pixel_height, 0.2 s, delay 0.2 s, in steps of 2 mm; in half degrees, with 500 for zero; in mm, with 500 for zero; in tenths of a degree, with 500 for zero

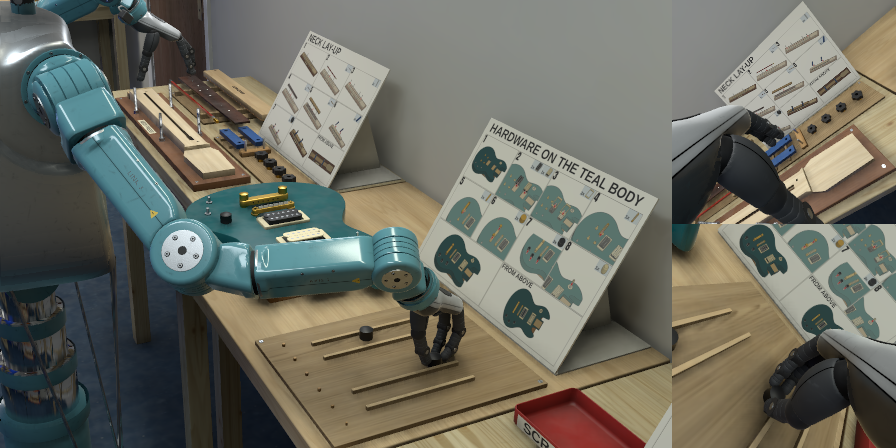R 159 734 1149, 0 100 -1, 78 1 63, 14, tips 16 32 124, 24 60 125, 6 62 125. L -365 515 1928, 0 100 0, -85 0 -53, 96, tips 15 12 123, 21 -106 124, 4 -106 125. Base. Camera 1612, 1 41 91, 100 -1 0

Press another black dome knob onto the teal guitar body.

R431323463501495500486t501513496i499494498m500493498 L166071549
